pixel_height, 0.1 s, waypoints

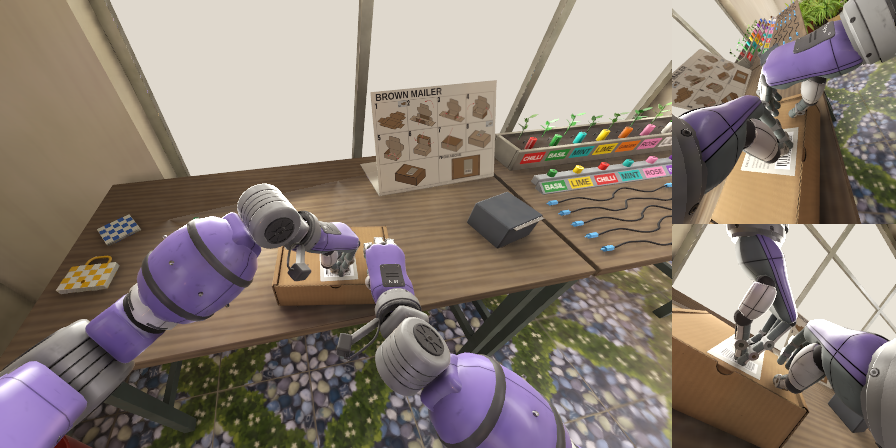R 70 432 320, -3 78 62, -2 -63 78, 17, tips 15 32 124, 21 64 125, 4 64 125, -13 65 121. L 6 441 312, 1 100 2, -85 2 -53, 0, tips 12 -46 122, 20 -48 125, 3 -50 124, -12 -51 122. Base. Head -1 45. Camera 532, 0 71 71, 100 0 0

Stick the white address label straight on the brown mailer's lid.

R370266091500501499524t498476502i500499501r500500500 L337273082497500501500t503491496i500507497m501503499r500499500 B500500500 E503500
